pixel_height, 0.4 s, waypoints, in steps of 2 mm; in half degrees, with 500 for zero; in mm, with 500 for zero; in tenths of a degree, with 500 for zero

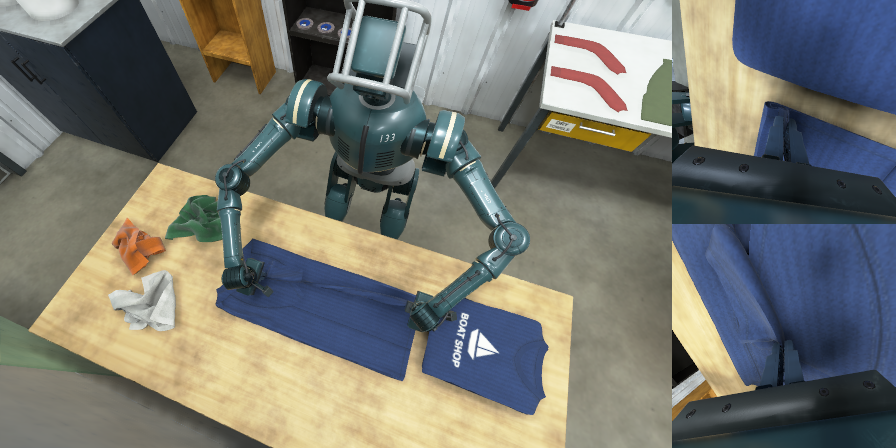R -292 1106 384, 11 93 35, -32 37 -87, 4. L 240 1106 270, 12 93 35, -32 37 -87, 5. Base. Camera 1936, -2 88 47, 100 3 0

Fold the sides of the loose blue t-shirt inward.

R259276416499501500502 L416306415500500500502 B500500500
